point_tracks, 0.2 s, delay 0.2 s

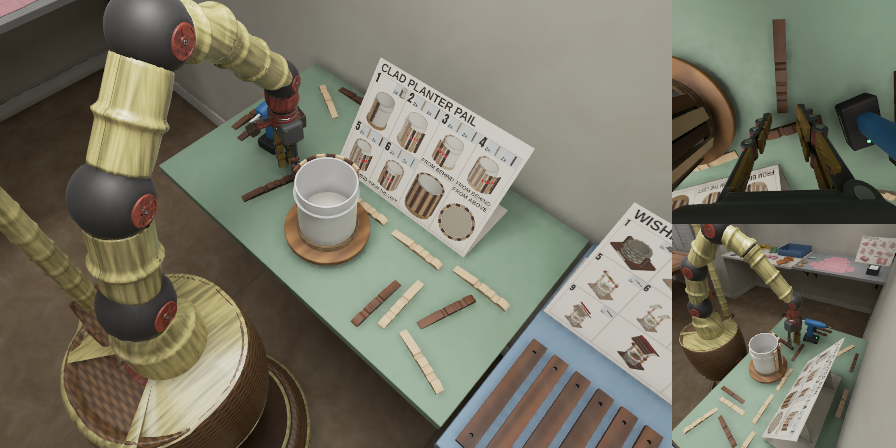R -117 -151 1241, 0 56 83, -50 -72 48, 40. Base. Camera 1001, 0 -55 -83
0: (285.7, 131.3, 1.141)
1: (295.0, 172.3, 1.227)
2: (284.5, 156.9, 1.256)
base: (0.000, 0.000, 0.000)

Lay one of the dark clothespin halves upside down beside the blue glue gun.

0: (286.7, 139.8, 1.162)
1: (295.0, 178.3, 1.249)
2: (286.4, 165.6, 1.274)
